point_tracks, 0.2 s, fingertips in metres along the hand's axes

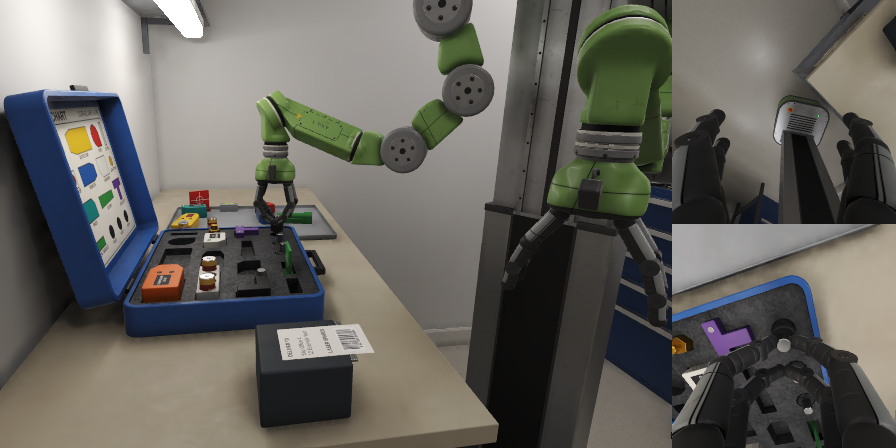R -147 -14 1116, -3 97 26, 100 4 -4, 10, tips 19 -13 146, 18 13 147, -18 6 144, -18 -6 144. L 278 75 522, -3 97 26, -80 -18 57, 126, tips 18 74 147, 18 -74 147, -18 -74 147, -18 74 147. Base. Camera 1225, 3 -97 -26
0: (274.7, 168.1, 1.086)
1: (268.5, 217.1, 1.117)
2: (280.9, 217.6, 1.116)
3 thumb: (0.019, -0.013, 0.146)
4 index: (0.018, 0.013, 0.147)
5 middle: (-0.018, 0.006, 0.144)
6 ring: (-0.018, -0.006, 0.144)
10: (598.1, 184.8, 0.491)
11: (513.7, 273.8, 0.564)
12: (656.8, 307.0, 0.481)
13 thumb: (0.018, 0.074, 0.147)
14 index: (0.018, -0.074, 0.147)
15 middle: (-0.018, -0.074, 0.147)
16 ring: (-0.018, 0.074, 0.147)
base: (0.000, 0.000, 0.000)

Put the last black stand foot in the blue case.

0: (274.5, 170.0, 1.088)
1: (270.5, 218.9, 1.119)
2: (278.6, 219.3, 1.118)
3 thumb: (0.019, -0.001, 0.141)
4 index: (0.018, -0.004, 0.139)
5 middle: (-0.018, -0.004, 0.140)
6 ring: (-0.018, 0.004, 0.140)
10: (598.1, 184.8, 0.492)
11: (513.6, 273.7, 0.564)
12: (656.7, 307.0, 0.481)
